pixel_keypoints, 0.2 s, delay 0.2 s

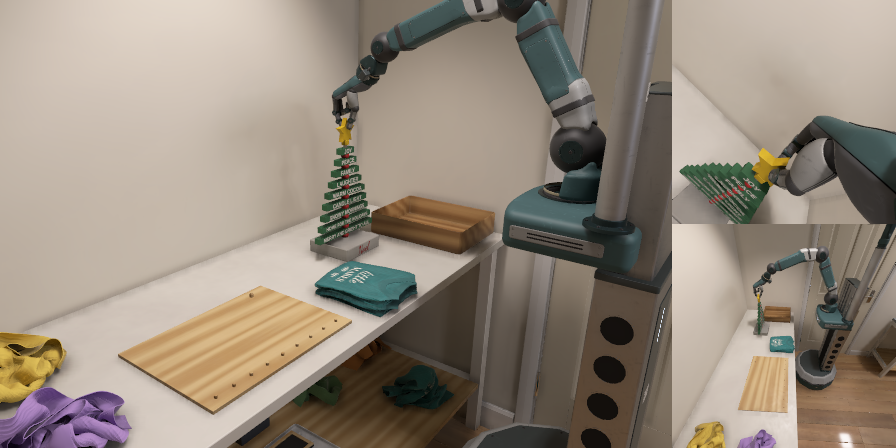R 27 -276 1537, 1 94 35, -81 -20 55, 2, tips 16 36 124, 16 59 125, 6 45 63. Base. Camera 1371, 0 -94 -33

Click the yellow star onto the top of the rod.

R508286501511352503506351500t501511496i502490497m500499501 B500500500
